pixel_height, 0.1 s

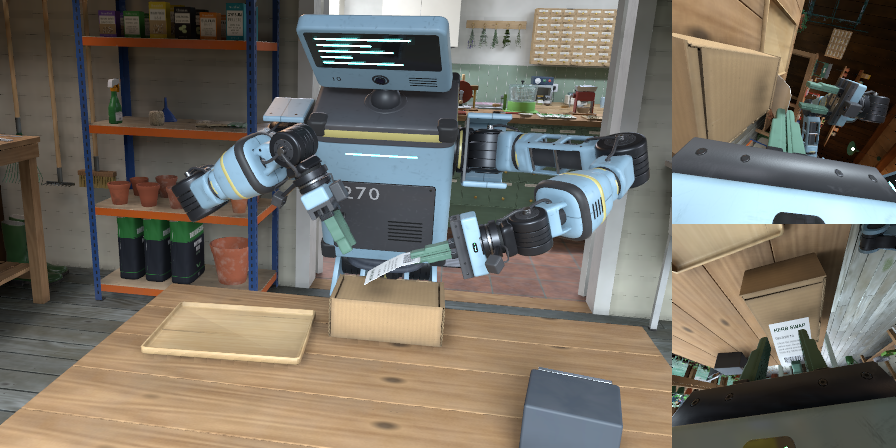R 31 347 1132, 50 86 -12, 16 4 99, 40. L 163 364 1114, -94 30 14, -30 -95 5, 0. Camera 513, 1 26 96, 100 -3 0

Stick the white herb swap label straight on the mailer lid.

R351247158501500500500 L414264133500501500500
